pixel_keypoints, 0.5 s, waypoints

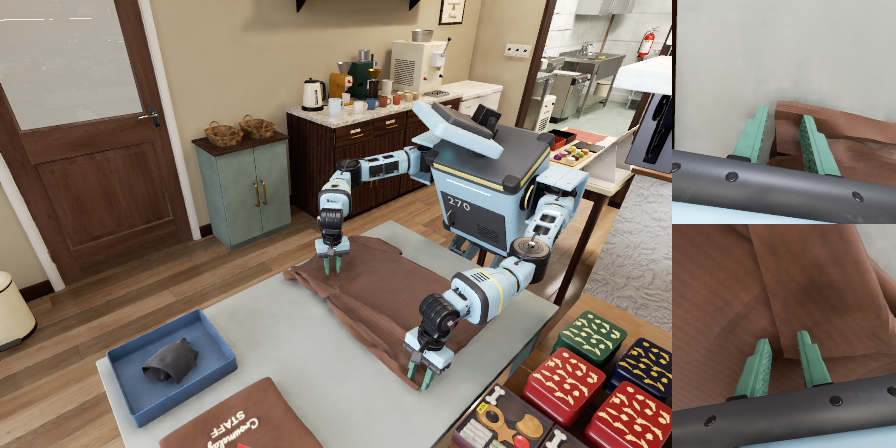R -11 161 1308, 1 86 51, -98 11 -16, 28. L 211 393 941, -13 90 42, -65 -40 65, 34. Base. Camera 1649, 0 -86 -51

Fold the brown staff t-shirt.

R495531507502571507489574507 L590683509572725508588746509 B500500500
